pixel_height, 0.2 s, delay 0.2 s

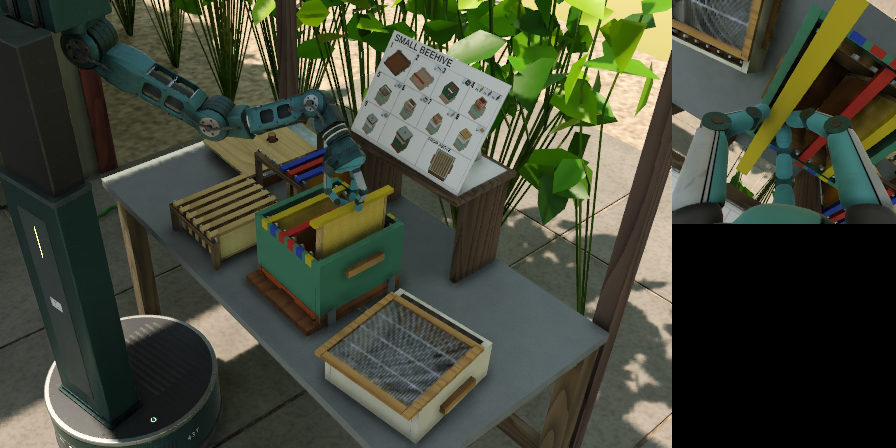R 44 1063 1481, 15 97 -18, -61 23 76, 17, tips 0 -27 153, 10 6 149, -10 6 149. Base. Camera 1360, 1 61 80, 100 -1 0

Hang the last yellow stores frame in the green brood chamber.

R348227220499500499485t500512495i497499498m503498498 B500500500
